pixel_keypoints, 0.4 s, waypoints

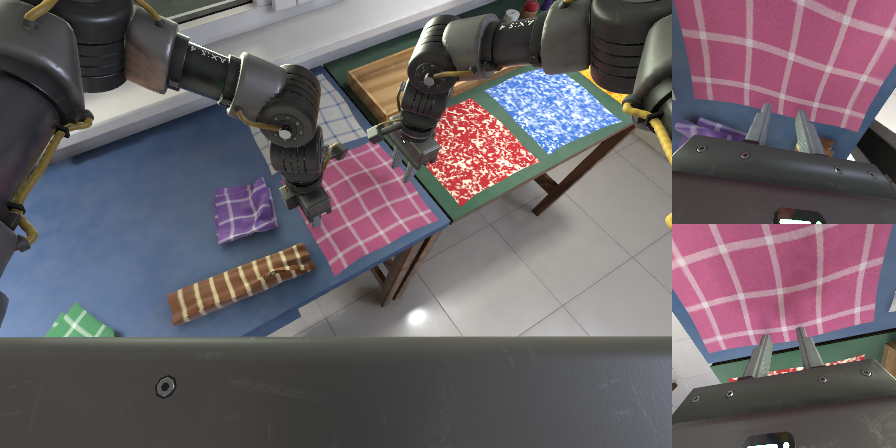R 149 -121 744, -3 48 87, -49 -77 41, 35. L -53 -20 690, 3 46 89, 49 77 -41, 34. Base. Head 0 62. Camera 1412, 0 -47 -88

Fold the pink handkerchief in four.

R575369526571437523557412522 L469444527481505524469477523 B500500500 E499500
